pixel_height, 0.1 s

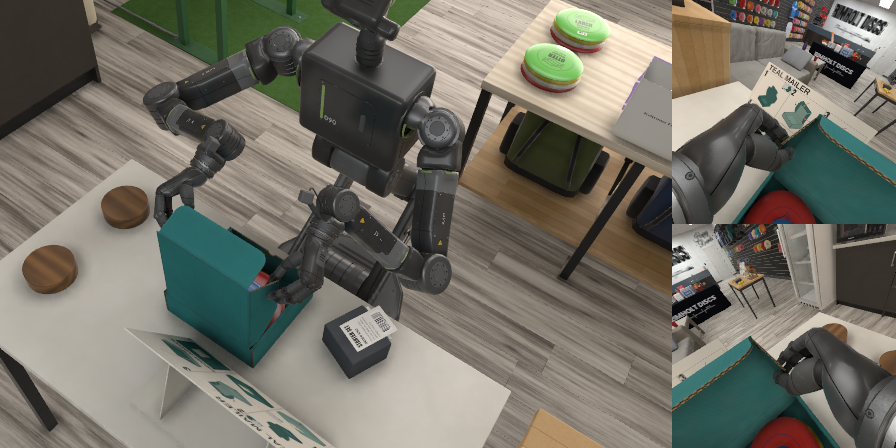R -233 1112 849, 6 58 -81, -100 1 -7, 4, tips 17 37 124, 21 58 126, 4 54 126, -12 51 120, -28 51 109. L -16 1111 708, -77 58 -27, -33 -1 94, 4, tips 15 -37 124, 18 -57 126, 4 -55 125, -13 -53 121, -27 -52 109. Base. Camera 1378, 8 78 62, 99 -10 0

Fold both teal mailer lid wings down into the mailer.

R178228265500480500518t499489500i500510499m500513499r499514502l499515501 L269285267500519500518t500511500i500487499m500489500r500487500l500486500 B500500500
